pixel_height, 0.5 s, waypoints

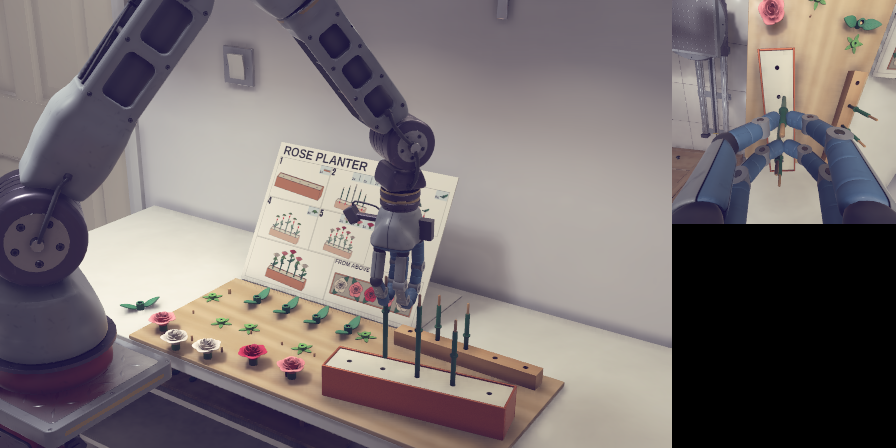R 93 612 1240, 0 100 0, 43 0 90, 4, tips 18 -10 147, 18 9 146, -18 5 146, -18 -7 146. Base. Camera 802, 0 37 93, 100 0 0

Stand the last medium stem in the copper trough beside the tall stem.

R395302182499500500496t500506498i500492497m500493497r500507497 B500500500
